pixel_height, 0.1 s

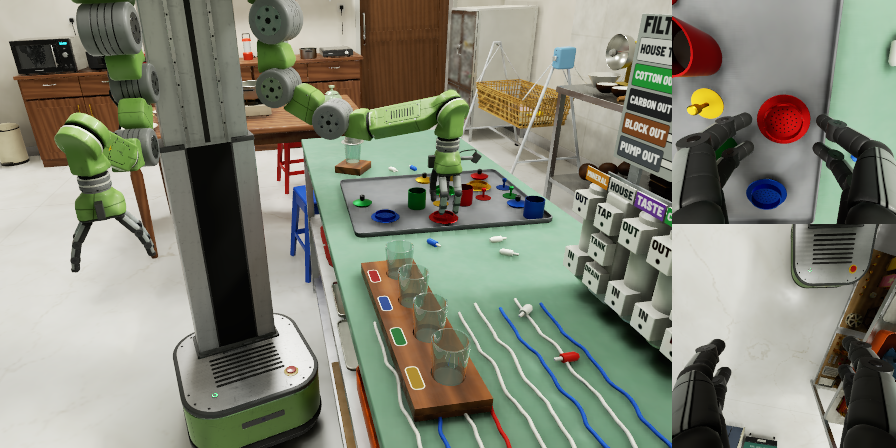R -490 477 914, 0 100 0, 92 0 40, 126, tips 18 -74 147, 18 74 147, -18 74 147, -18 -74 147. L 273 522 1233, 0 100 0, 6 0 -100, 71, tips 19 43 146, 18 -44 146, -18 -44 146, -18 44 147. Base. Camera 579, -2 42 91, 100 4 0

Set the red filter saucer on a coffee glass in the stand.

R113253102500500500500 L443204050500500500501t500500500i500500500m500500500r500500500 B500500500
